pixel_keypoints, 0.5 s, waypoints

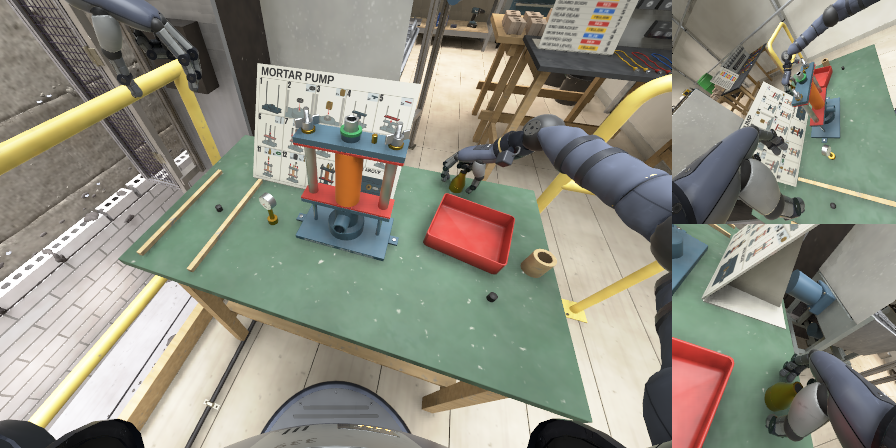R 349 -117 719, 0 64 77, -67 -57 47, 57, tips 15 13 125, 23 85 125, 6 84 126, -10 40 66, -21 39 60. L -279 -226 408, 0 64 77, -94 26 -22, 70, tips 15 -4 125, 24 -89 125, 7 -89 125, -10 -40 66, -21 -39 59. Base. Camera 1262, 0 -64 -77

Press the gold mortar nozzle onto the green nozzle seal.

R638383500631446504611429496t500505500i500493500m500492499r500501500l500500500 L278143500296297499358285501t500500500i500499500m500499500r500500500l500499499 B500500500
